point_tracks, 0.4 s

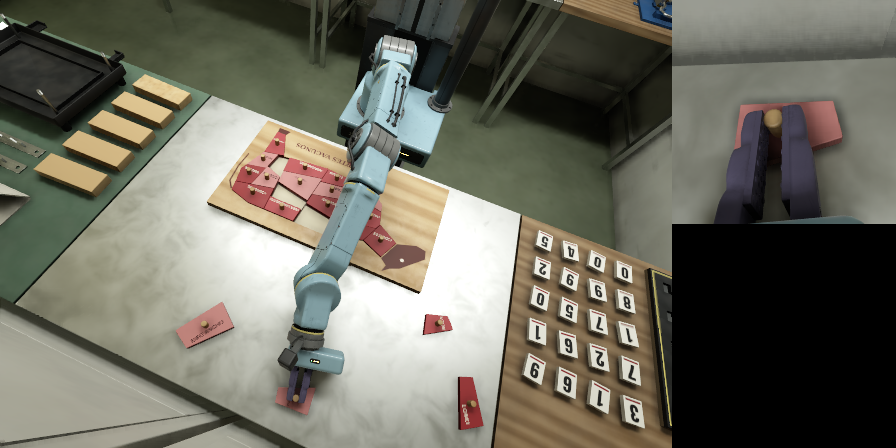R -77 312 588, -21 97 -11, -98 -21 0, 10. Base. Camera 697, 10 -48 -87
0: (307.4, 326.5, 0.601)
1: (301.2, 393.5, 0.588)
2: (285.3, 390.1, 0.588)
base: (0.000, 0.000, 0.000)

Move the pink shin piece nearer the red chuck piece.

0: (306.6, 317.8, 0.568)
1: (299.9, 388.1, 0.556)
2: (288.7, 386.2, 0.556)
